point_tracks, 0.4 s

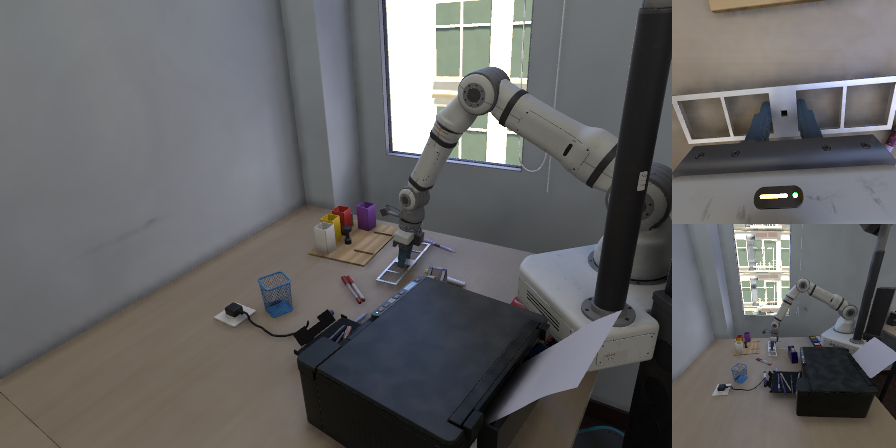R 210 113 1526, -6 86 51, 52 -41 75, 31. Base. Camera 785, -9 -90 -43
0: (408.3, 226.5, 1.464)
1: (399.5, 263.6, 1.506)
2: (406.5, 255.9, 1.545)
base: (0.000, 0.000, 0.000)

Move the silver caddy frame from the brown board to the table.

0: (408.6, 226.6, 1.464)
1: (398.6, 265.0, 1.500)
2: (407.9, 254.7, 1.551)
